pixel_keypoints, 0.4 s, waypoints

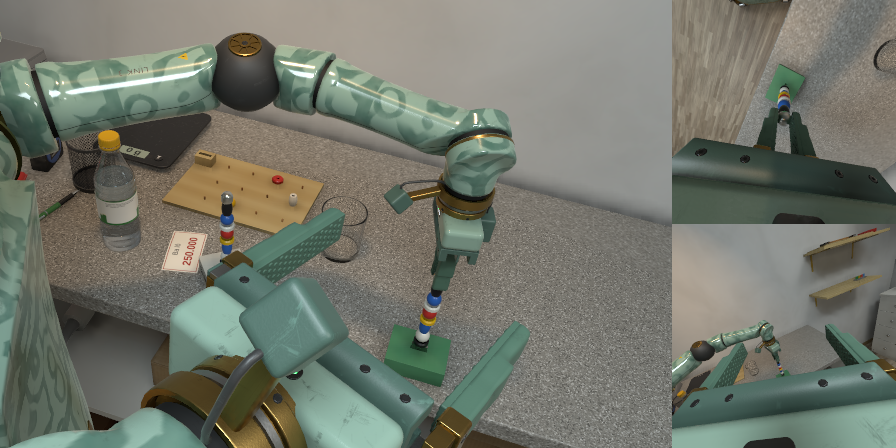R 40 34 359, 62 -40 68, 77 49 -41, 110. L 141 68 895, -11 76 64, 5 -64 77, 17. Base. Camera 1699, 11 -76 -64

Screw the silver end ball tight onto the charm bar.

R418789500 L622471501604563498601585503 B500500500
